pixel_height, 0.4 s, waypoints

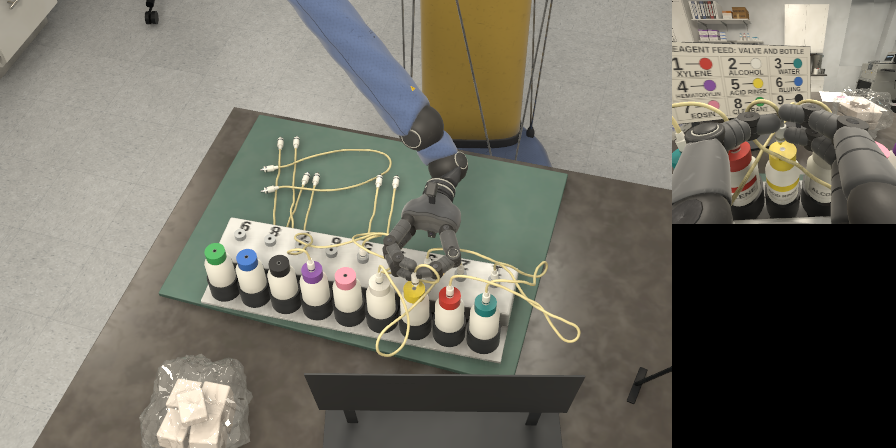R 27 1352 1002, -31 4 -95, -95 6 32, 0, tips 0 -16 160, 15 3 161, -15 11 160. Base. Camera 1548, -6 77 64, 100 8 0

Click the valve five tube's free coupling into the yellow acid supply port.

R410275191504500502501t500508495i500495496m500493497 B500500500
